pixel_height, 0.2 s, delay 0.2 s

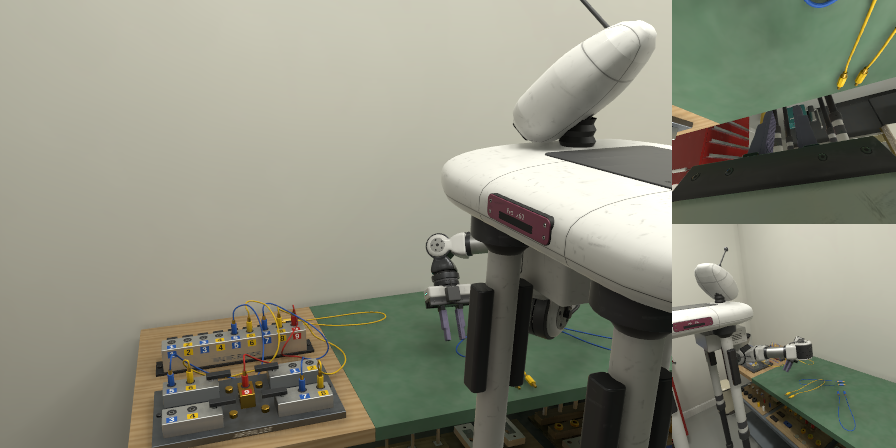R 276 670 1261, 8 82 -57, 99 1 15, 26. Base. Camera 774, -1 29 96, 100 2 0

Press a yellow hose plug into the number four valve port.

R490337086478501496500 B500500500
